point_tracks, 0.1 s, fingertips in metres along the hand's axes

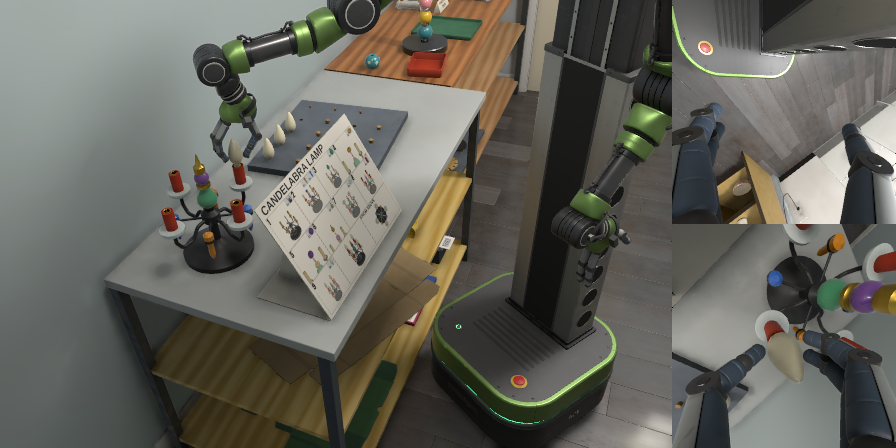R -248 -174 1526, -14 84 52, -87 15 -48, 41, tips 0 -29 145, 12 29 147, -12 28 147. L 666 88 1535, 40 57 72, 75 -66 11, 126, tips 0 75 145, 12 -74 147, -12 -74 147. Base. Camera 1810, -7 -78 -62
0: (237.3, 106.1, 1.464)
1: (245.8, 150.9, 1.541)
2: (222.5, 153.2, 1.512)
3 thumb: (0.000, -0.029, 0.145)
4 index: (0.012, 0.029, 0.147)
5 middle: (-0.012, 0.028, 0.147)
10: (600.1, 231.7, 1.448)
11: (625.0, 239.2, 1.542)
12: (583.6, 278.5, 1.527)
13 thumb: (0.000, 0.075, 0.145)
14 index: (0.012, -0.074, 0.147)
15 middle: (-0.012, -0.074, 0.147)
base: (0.000, 0.000, 0.000)

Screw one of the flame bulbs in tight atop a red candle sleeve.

0: (232.1, 103.7, 1.473)
1: (241.1, 148.1, 1.551)
2: (227.3, 155.4, 1.501)
4 index: (0.012, 0.028, 0.147)
10: (600.1, 231.7, 1.448)
11: (624.9, 239.2, 1.542)
12: (583.6, 278.4, 1.527)
